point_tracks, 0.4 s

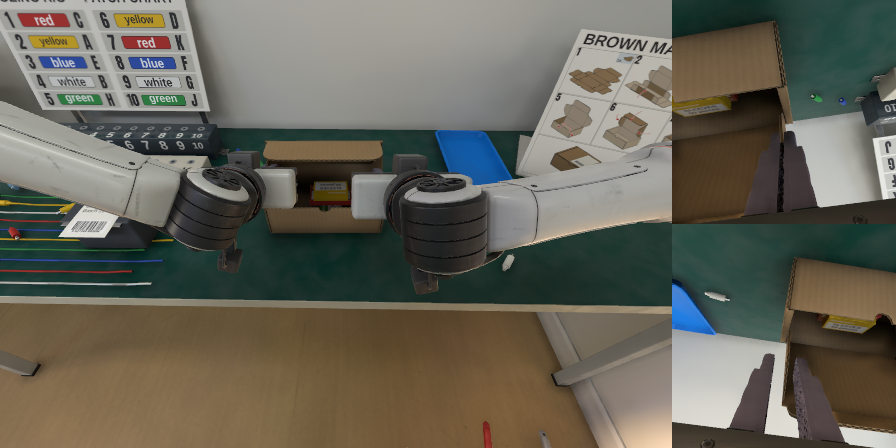R 83 -78 471, 0 -31 95, -100 0 0, 22. L -118 -94 515, 0 -31 95, -100 -1 0, 2. Base. Head -3 49. Camera 1240, 0 -66 -75
0: (402.1, 190.2, 0.356)
1: (398.7, 175.6, 0.471)
2: (373.2, 175.6, 0.471)
10: (250.4, 182.9, 0.402)
11: (263.3, 170.7, 0.515)
12: (275.4, 170.9, 0.515)
base: (0.000, 0.000, 0.000)
head: (-0.051, 0.849)

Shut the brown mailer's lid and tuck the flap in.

0: (455.2, 148.6, 0.330)
1: (430.8, 150.5, 0.451)
2: (389.2, 160.4, 0.442)
10: (250.3, 182.8, 0.402)
11: (264.0, 171.6, 0.516)
12: (275.1, 171.7, 0.516)
